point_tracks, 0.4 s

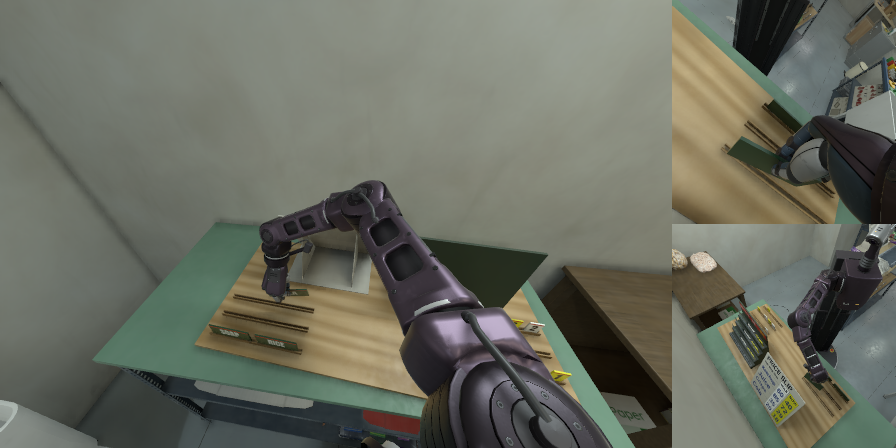R -143 197 650, 7 54 84, -20 83 -52, 0, tips 11 33 105, 19 43 106, 5 46 105, -8 33 50, -18 33 46. Base. Camera 683, 0 -78 -63
0: (273.4, 276.7, 0.549)
1: (286.9, 287.4, 0.655)
2: (284.7, 294.2, 0.644)
3: (0.011, 0.033, 0.105)
4: (0.019, 0.043, 0.106)
5: (0.005, 0.046, 0.105)
6: (-0.008, 0.033, 0.050)
7: (-0.018, 0.033, 0.046)
base: (0.000, 0.000, 0.000)

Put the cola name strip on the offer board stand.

0: (272.4, 277.5, 0.544)
1: (286.3, 287.3, 0.651)
2: (284.1, 294.3, 0.640)
3: (0.013, 0.045, 0.101)
4: (0.018, 0.039, 0.103)
5: (0.005, 0.041, 0.103)
6: (-0.008, 0.033, 0.049)
7: (-0.018, 0.034, 0.044)
